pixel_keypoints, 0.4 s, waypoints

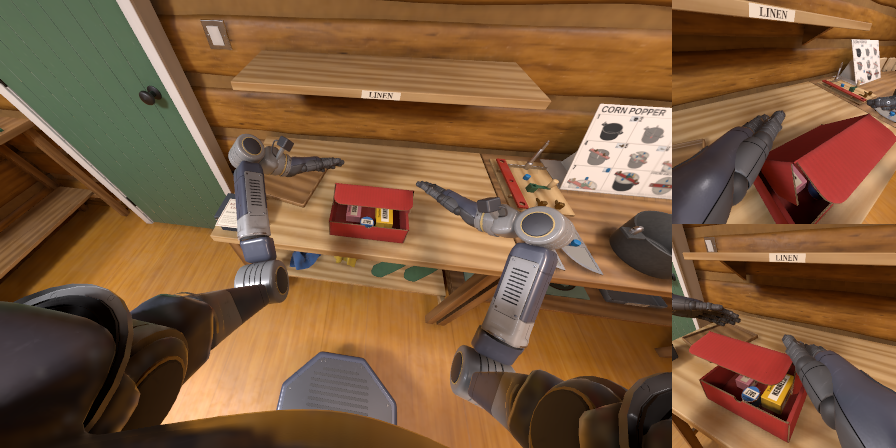R 220 -15 575, -61 39 69, 0 -87 49, 28, tips 56 104 75, 26 141 101, 4 153 102, -18 145 98, -40 123 85. L -21 -103 654, 60 70 39, -48 71 -53, 29, tips 56 -104 74, 27 -143 97, 5 -153 102, -17 -145 98, -40 -123 85. Base. Head 8 53. Camera 636, 0 -60 -80

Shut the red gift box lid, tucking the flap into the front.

R603458422570513455564492449t500500500i500499500m500499500r501499500l500500500 L489388511495455509509443513t500500500i500500500m500499500r500501500l500500500 B500500500 E499500
